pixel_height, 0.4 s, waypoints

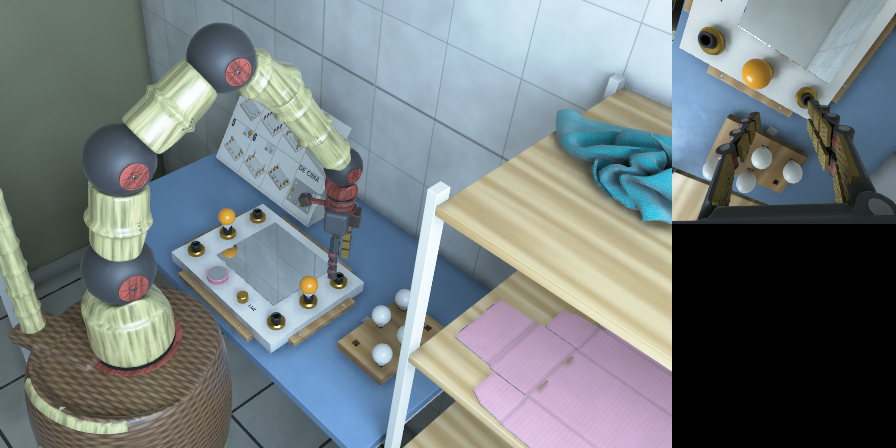R 54 1155 1184, -1 100 1, 24 -1 97, 64. Base. Camera 1307, 3 66 75, 100 -5 0

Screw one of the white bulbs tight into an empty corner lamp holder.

R384294129499463498500 B500500500
